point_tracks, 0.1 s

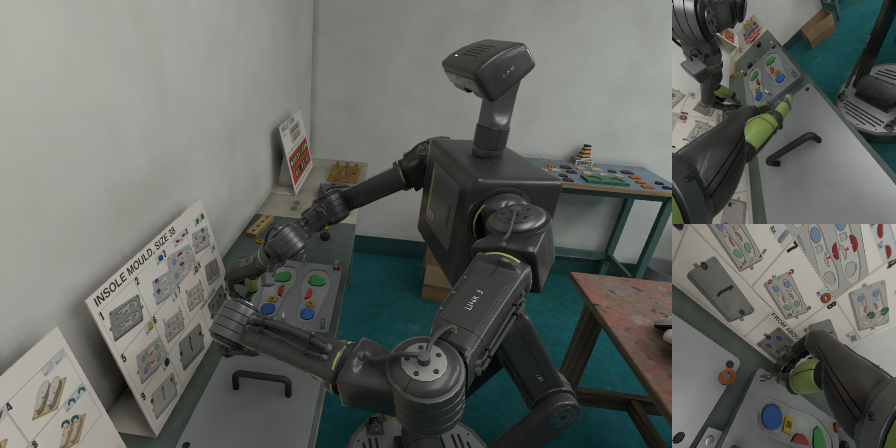R -229 186 1019, -11 80 58, -98 -17 5, 0, tips 15 39 124, 24 51 125, 6 51 125, -10 40 66, -21 39 60. L -134 284 814, -6 89 44, -12 43 -89, 0, tips 65 -95 79, 23 -80 105, 5 -84 111, -13 -78 106, -31 -68 91. Base. Camera 699, 5 -90 -44
0: (239.7, 262.3, 0.949)
1: (244.9, 300.0, 1.018)
2: (236.9, 298.5, 1.019)
3: (0.015, 0.039, 0.124)
4: (0.024, 0.051, 0.125)
5: (0.006, 0.051, 0.125)
6: (-0.010, 0.040, 0.066)
7: (-0.021, 0.039, 0.060)
10: (264.8, 319.8, 0.761)
11: (264.5, 372.4, 0.805)
12: (267.3, 364.8, 0.823)
13: (0.065, -0.095, 0.079)
14: (0.023, -0.080, 0.105)
15: (0.005, -0.084, 0.111)
16: (-0.013, -0.078, 0.106)
17: (-0.031, -0.068, 0.091)
base: (0.000, 0.000, 0.000)

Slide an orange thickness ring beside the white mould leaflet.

0: (241.9, 258.9, 0.960)
1: (251.1, 298.3, 1.026)
2: (234.5, 294.9, 1.029)
3: (0.015, 0.024, 0.124)
4: (0.025, 0.071, 0.126)
5: (0.006, 0.069, 0.125)
6: (-0.010, 0.041, 0.066)
10: (264.7, 319.9, 0.761)
11: (264.5, 372.6, 0.805)
12: (267.3, 365.0, 0.823)
13: (0.065, -0.096, 0.079)
15: (0.004, -0.085, 0.111)
17: (-0.032, -0.069, 0.091)
